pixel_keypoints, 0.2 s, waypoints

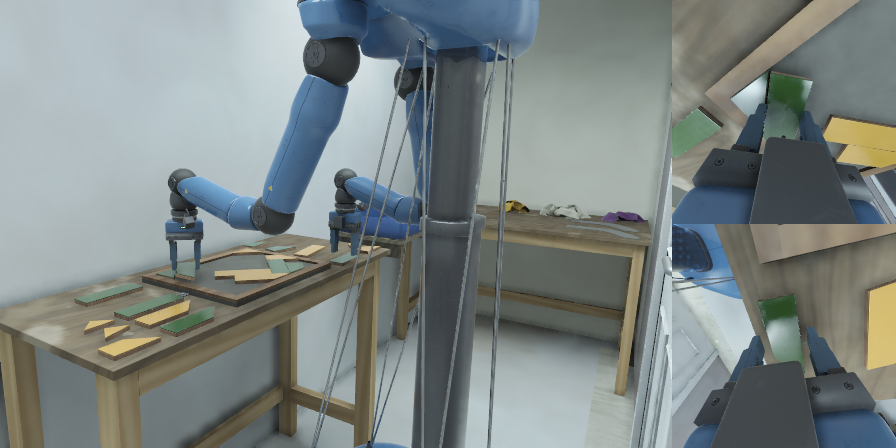R 27 83 1546, -2 98 18, -85 -11 51, 62. L -407 110 1310, -2 98 18, 97 -2 24, 49. Base. Camera 388, 2 -98 -18

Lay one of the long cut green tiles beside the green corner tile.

R508485501 L349496501361560500339562501 B500500500
